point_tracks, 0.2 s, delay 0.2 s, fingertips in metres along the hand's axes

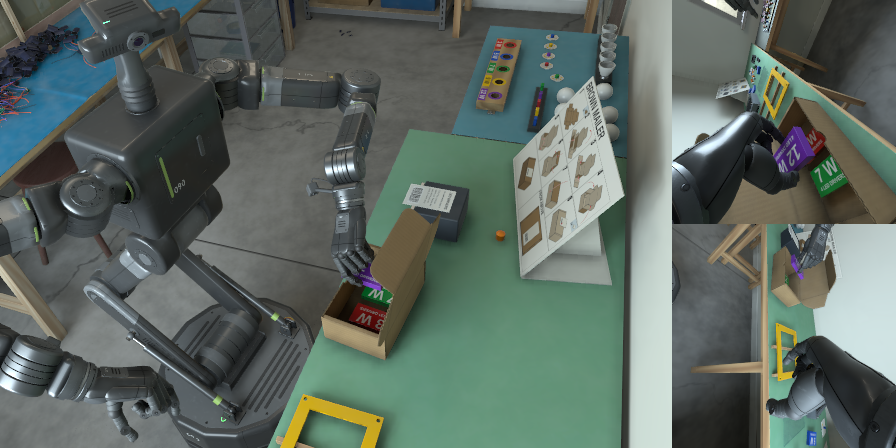R -302 327 946, 31 87 37, 84 -44 33, 40, tips 15 9 125, 15 84 125, 6 44 74, -10 40 66, -22 39 59. L 58 98 1185, 51 75 43, 46 -66 60, 30, tips 14 -15 124, 15 -75 125, 6 -45 63, -10 -43 56, -22 -42 51. Base. Camera 1825, -9 -70 -70
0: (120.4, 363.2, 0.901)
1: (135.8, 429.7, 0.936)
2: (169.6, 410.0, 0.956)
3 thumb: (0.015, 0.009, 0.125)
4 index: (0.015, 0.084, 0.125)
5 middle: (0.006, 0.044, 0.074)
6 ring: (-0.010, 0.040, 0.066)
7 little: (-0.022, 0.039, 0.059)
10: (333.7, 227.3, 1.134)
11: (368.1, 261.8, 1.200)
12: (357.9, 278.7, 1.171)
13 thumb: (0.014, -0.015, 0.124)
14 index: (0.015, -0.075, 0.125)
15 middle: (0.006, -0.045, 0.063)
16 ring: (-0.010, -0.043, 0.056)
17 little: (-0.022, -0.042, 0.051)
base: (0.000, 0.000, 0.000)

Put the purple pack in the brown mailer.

0: (120.4, 363.4, 0.901)
1: (135.9, 429.9, 0.936)
2: (169.7, 410.1, 0.956)
7 little: (-0.021, 0.039, 0.059)
10: (342.9, 243.7, 1.157)
11: (374.4, 279.5, 1.218)
12: (367.6, 291.1, 1.198)
13 thumb: (0.015, -0.030, 0.122)
14 index: (0.016, -0.061, 0.123)
